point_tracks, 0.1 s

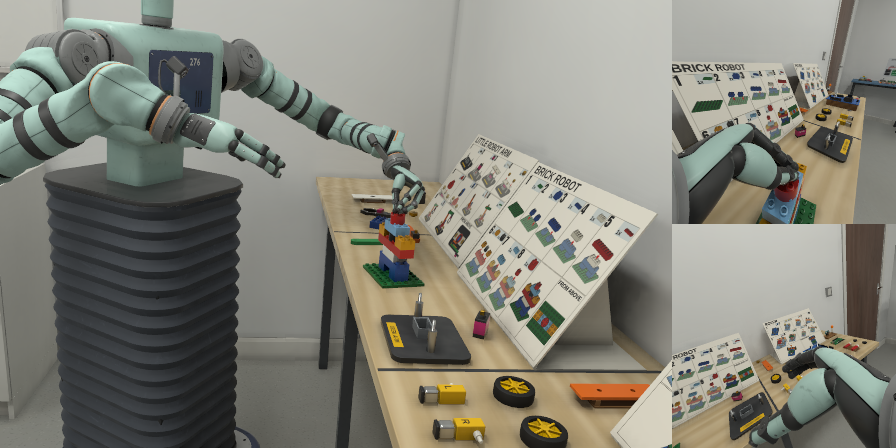R -111 -90 835, 57 39 72, 69 24 -68, 75, tips 13 -4 105, 18 83 105, 3 84 105. L 134 -32 1256, -39 81 -43, -87 -18 45, 0, tips 12 -34 105, 18 -40 105, 4 -36 102. Base. Camera 464, 7 -96 -28
0: (193.2, 114.9, 0.749)
1: (237.3, 154.0, 0.868)
2: (277.5, 165.4, 0.803)
3: (0.013, -0.004, 0.105)
4: (0.018, 0.083, 0.105)
5: (0.003, 0.084, 0.105)
10: (416.8, 164.3, 1.308)
11: (393.6, 207.0, 1.261)
12: (402.3, 208.6, 1.252)
13: (0.012, -0.034, 0.105)
14: (0.018, -0.040, 0.105)
15: (0.004, -0.036, 0.102)
base: (0.000, 0.000, 0.000)

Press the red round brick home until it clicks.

0: (194.1, 115.1, 0.749)
1: (238.0, 154.2, 0.868)
2: (278.4, 165.6, 0.803)
3: (0.013, -0.005, 0.105)
4: (0.017, 0.083, 0.105)
5: (0.003, 0.083, 0.105)
10: (416.2, 167.8, 1.309)
11: (392.8, 210.5, 1.262)
12: (401.4, 212.2, 1.253)
13: (0.012, -0.038, 0.103)
14: (0.018, -0.041, 0.105)
15: (0.003, -0.040, 0.105)
